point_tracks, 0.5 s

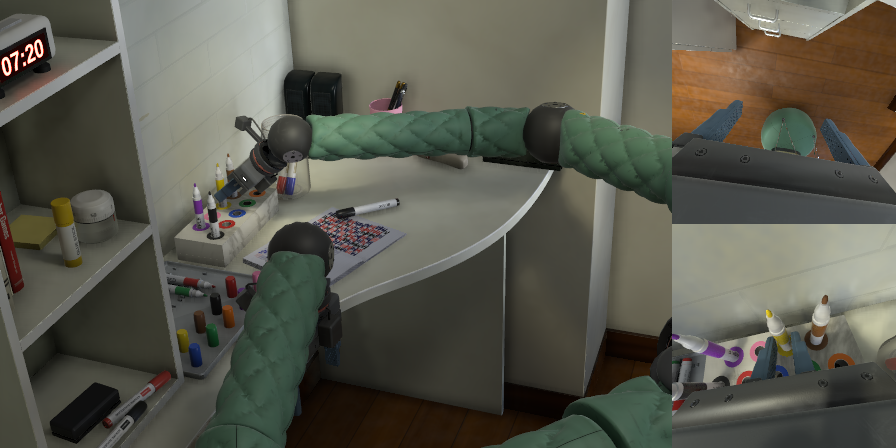R -222 -64 2069, -66 46 59, 39 -46 79, 21. L -32 222 1463, 7 87 48, 44 -46 77, 110. Base. Camera 1768, -7 -87 -49
0: (261.1, 161.5, 1.998)
1: (219.1, 195.6, 2.053)
2: (228.9, 186.6, 2.086)
10: (305.6, 309.4, 1.404)
11: (333.1, 354.3, 1.512)
12: (290.6, 407.4, 1.413)
base: (0.000, 0.000, 0.000)

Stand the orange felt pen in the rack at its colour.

0: (276.5, 153.7, 1.953)
1: (235.4, 191.2, 2.009)
2: (241.8, 178.8, 2.040)
10: (305.8, 309.3, 1.404)
11: (333.3, 354.0, 1.512)
12: (290.9, 407.2, 1.413)
